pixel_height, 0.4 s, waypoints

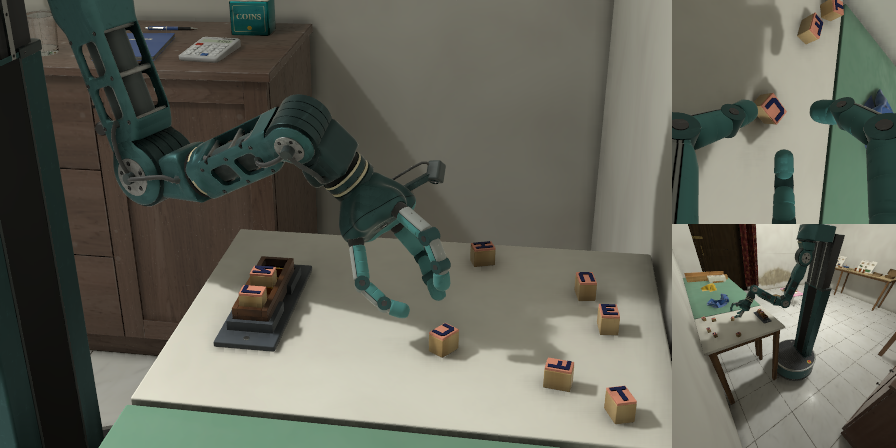R 88 574 1009, 48 66 -57, -44 -38 -81, 51, tips 0 -34 153, 29 17 152, -29 17 153. Base. Camera 642, -1 43 90, 100 3 0

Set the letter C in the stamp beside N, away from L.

R442319040500494500500t500500500i500500500m500500500
